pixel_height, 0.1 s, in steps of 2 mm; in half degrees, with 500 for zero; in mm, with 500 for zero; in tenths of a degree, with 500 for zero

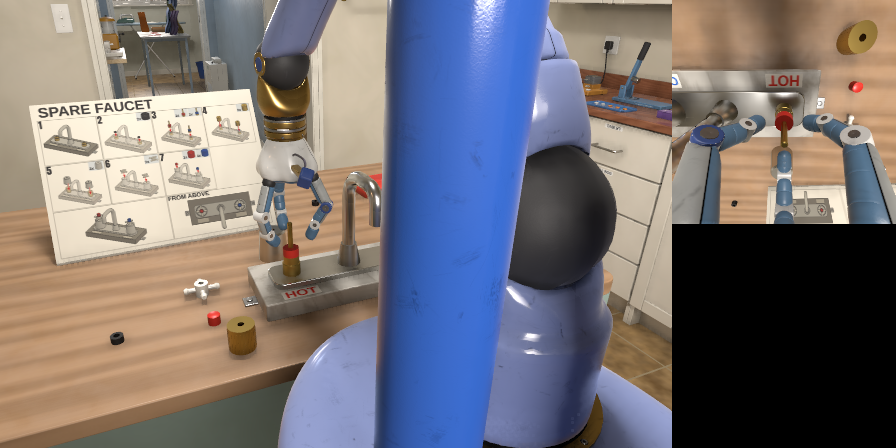R -75 335 720, 0 100 1, -99 -1 15, 49, tips 0 -33 147, 28 16 147, -28 17 147. Base. Camera 1290, 0 41 91, 100 1 0

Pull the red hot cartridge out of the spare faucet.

R289231476500500500499t500502500i498499499m502499500
